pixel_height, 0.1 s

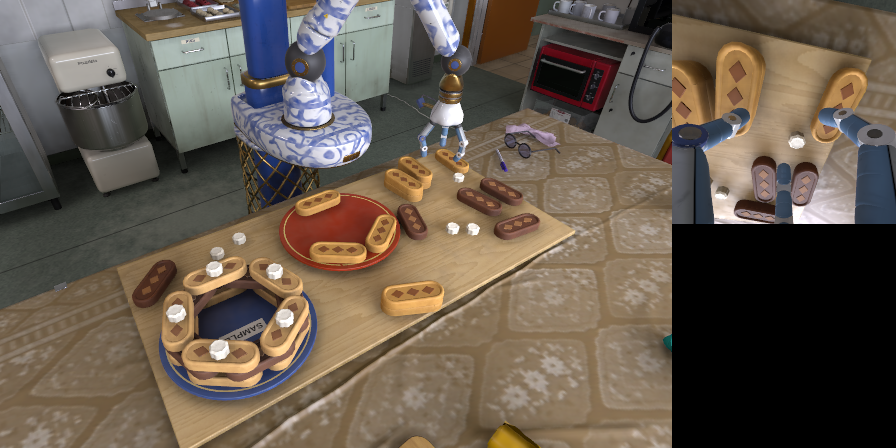R 297 611 1109, -1 100 -1, 97 1 24, 86, tips 0 -51 147, 44 26 147, -44 25 147. Base. Camera 706, 0 62 78, 100 1 0

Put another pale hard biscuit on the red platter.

R450144092500482500501t500500500i500500500m500501500 B500500500
